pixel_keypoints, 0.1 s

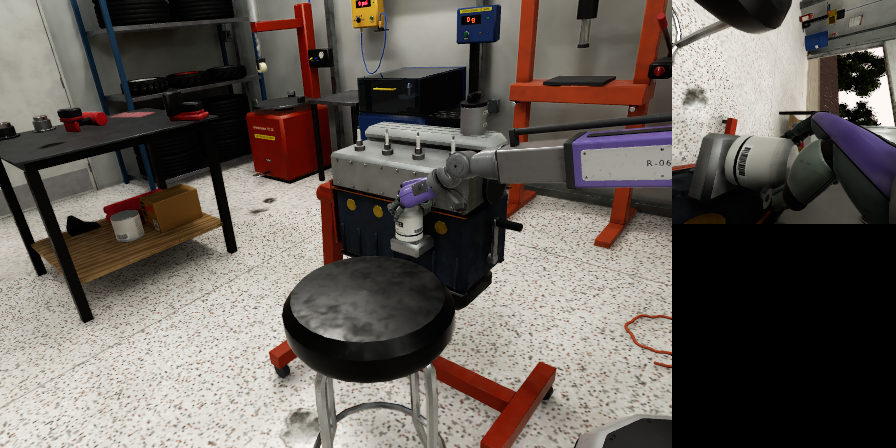R 206 -28 1258, 2 44 90, -99 11 -3, 67, tips 15 7 123, 24 88 123, 6 89 123, -8 29 64, -17 31 56. Camera 1300, -9 -91 -40

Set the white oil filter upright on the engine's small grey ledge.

R578453501584483501560488501t501535492i498480500m500482497r500499499l500500501
